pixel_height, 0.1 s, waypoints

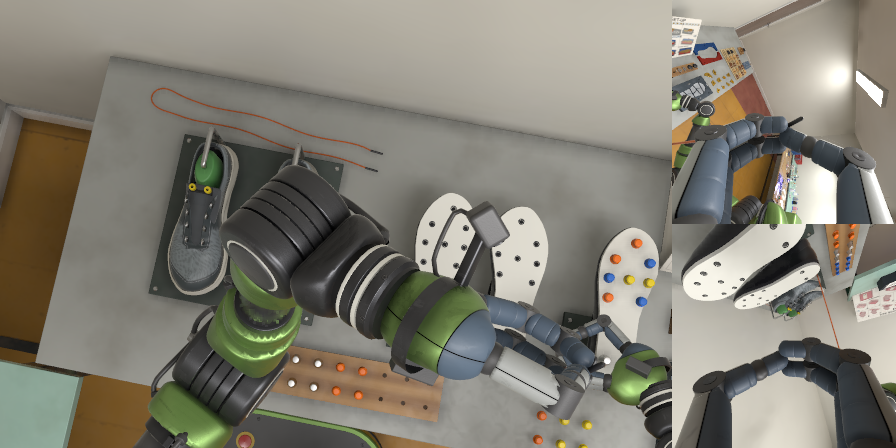R 321 1145 -19, -77 44 45, -57 -17 -80, 0, tips 0 -5 129, 12 4 130, -12 4 131. L 166 532 -37, 91 24 -34, 8 -91 -41, 0, tips 0 4 128, 12 -6 131, -12 -4 130. Base. Camera 1452, -1 99 13, 100 1 0

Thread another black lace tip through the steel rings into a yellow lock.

R560336308t500501499i500500499m500500499 L586379920500499500500t500498499i500502498m500502499 B499500500
